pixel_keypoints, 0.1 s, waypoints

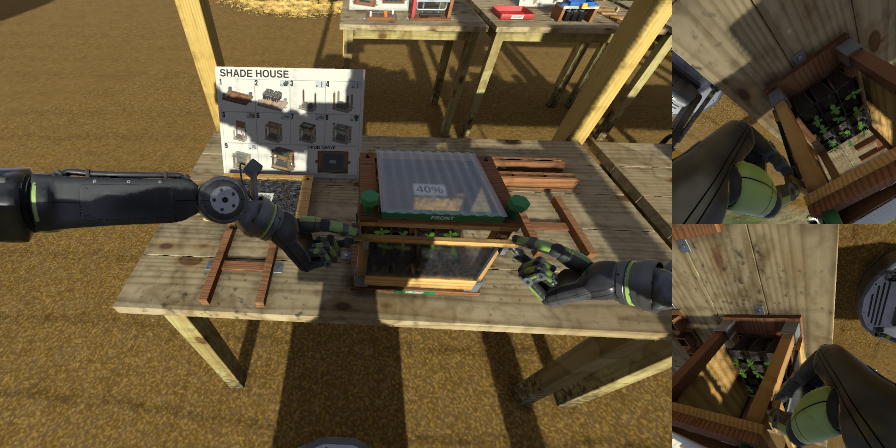R 308 39 523, -67 -54 51, 0 69 72, 0, tips 15 35 124, 16 55 126, 7 45 63, -10 43 55, -22 42 51. L 28 23 534, 100 -2 2, 0 -69 -73, 0, tips 16 -37 125, 17 -57 125, 7 -45 63, -10 -43 56, -22 -42 51. Base. Head 2 48. Camera 606, 0 -67 -74

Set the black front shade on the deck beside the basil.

R754603508681528503675542510t503514495i503485494m500500500r500500500l501499501 L446524509514517506514527506t501485494i502514495m500500500r501500500l501501501 B500500500 E497499
